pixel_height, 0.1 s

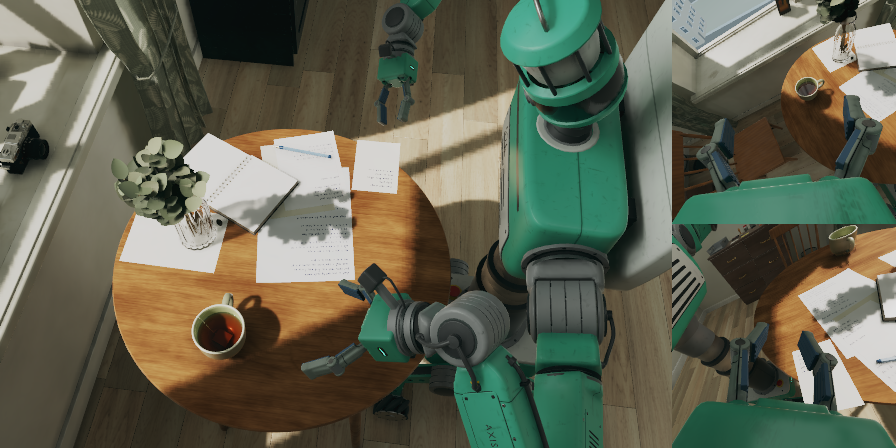R 123 1015 880, -12 35 -93, -78 54 31, 40. L -14 796 315, -79 57 23, 36 12 93, 116. Base. Camera 1184, 0 86 52, 100 0 0

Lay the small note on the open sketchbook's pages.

R393118144496511484500 L324326388500500500500 B500500500
